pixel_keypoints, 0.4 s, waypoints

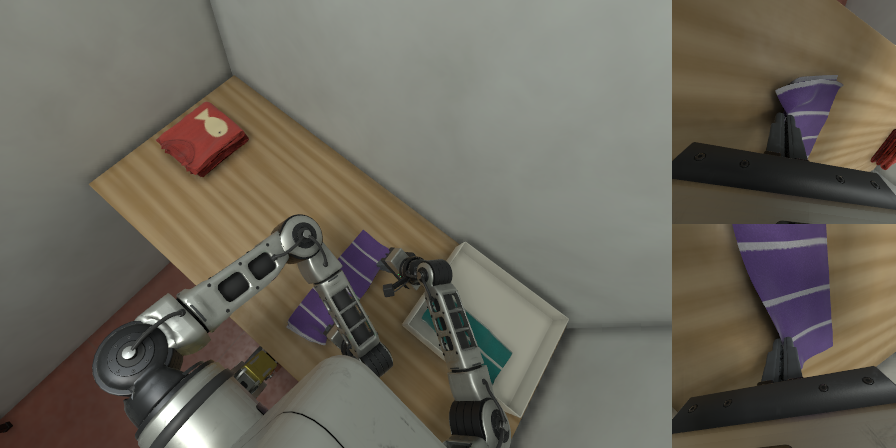R 133 119 867, -42 4 91, -65 -71 -27, 2. L -12 281 795, -42 3 91, -65 -71 -28, 2. Base. Camera 1653, 8 -34 -94

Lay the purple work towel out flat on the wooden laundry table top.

R574571509550570509544559506 L519684508494656506501666509 B500500500
